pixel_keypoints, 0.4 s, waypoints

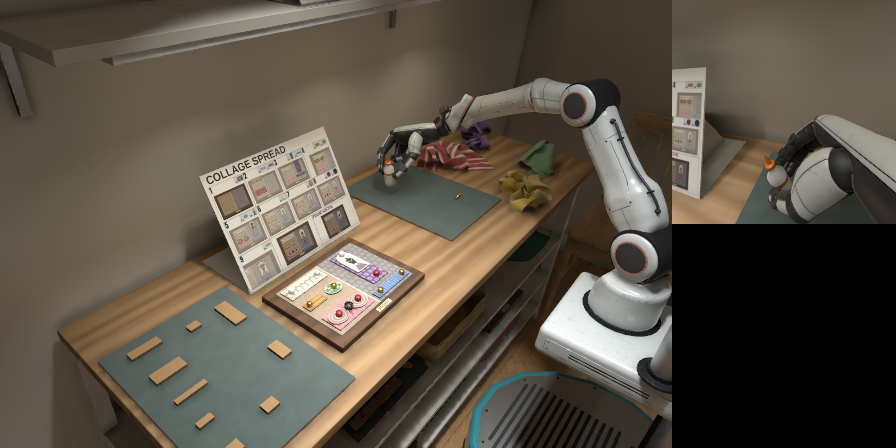R 170 -168 1547, -45 89 0, -76 -39 52, 27, tips 21 42 177, 33 89 178, 9 90 178, -14 61 80, -31 59 73. Base. Camera 790, 3 -84 -54

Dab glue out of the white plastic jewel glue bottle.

R574373544559418532551414527t501507498i499497500m500496498r500500500l501500500 B500500500
